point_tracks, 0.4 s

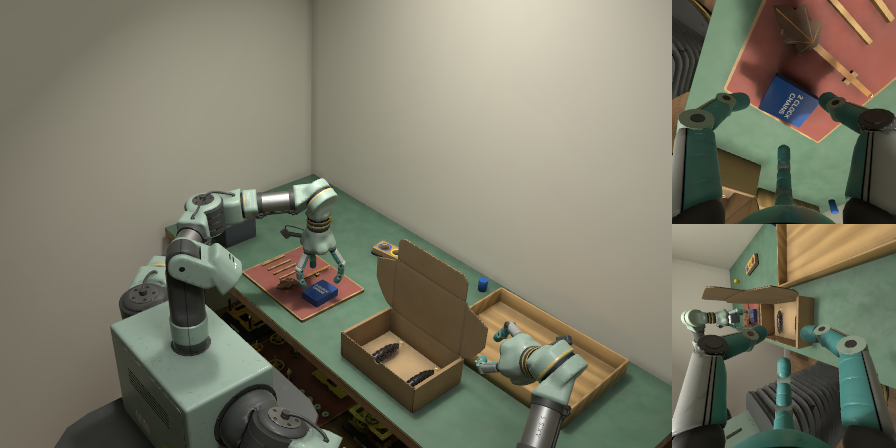R 322 259 1452, -22 7 97, -13 99 -10, 44, tips 0 -31 147, 26 15 147, -26 15 147. L -49 135 1933, -2 85 52, -26 -51 82, 87, tips 0 52 147, 44 -26 147, -45 -26 147. Base. Camera 2016, 2 -85 -52
0: (524.8, 359.5, 1.335)
1: (498.1, 336.8, 1.456)
2: (494.7, 369.2, 1.449)
3: (0.000, -0.031, 0.147)
4: (0.026, 0.015, 0.147)
5: (-0.026, 0.015, 0.147)
10: (317.2, 235.7, 1.870)
11: (312.0, 262.6, 1.976)
12: (321.6, 285.6, 1.889)
13: (0.000, 0.052, 0.147)
14: (0.044, -0.026, 0.147)
15: (-0.045, -0.026, 0.147)
base: (0.000, 0.000, 0.000)

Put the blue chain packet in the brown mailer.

0: (524.8, 359.5, 1.335)
1: (498.1, 336.7, 1.456)
2: (494.7, 369.3, 1.449)
10: (317.1, 241.9, 1.880)
11: (312.2, 268.2, 1.987)
12: (321.7, 291.4, 1.898)
14: (0.045, -0.026, 0.147)
